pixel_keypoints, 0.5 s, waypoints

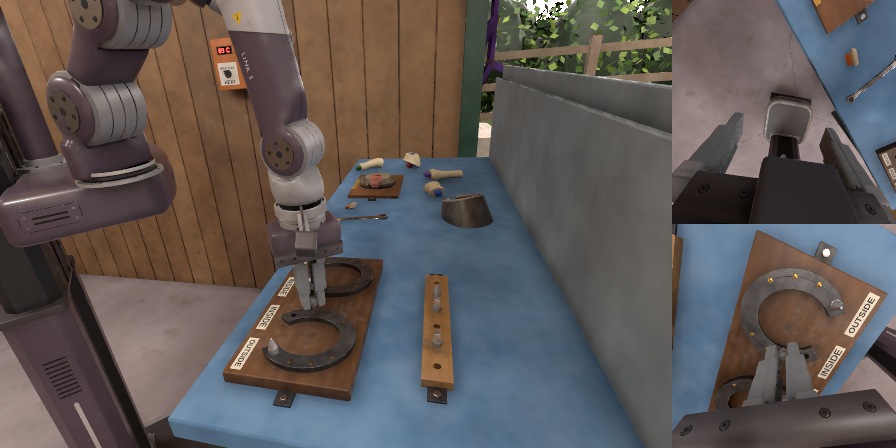R -36 108 538, 8 91 40, -94 20 -27, 12. L -134 -285 1043, 8 91 41, 52 31 -79, 94. Base. Camera 390, -8 -91 -40

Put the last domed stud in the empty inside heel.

R443496538458597540449606531 L448287500462356500445350500 B500500500
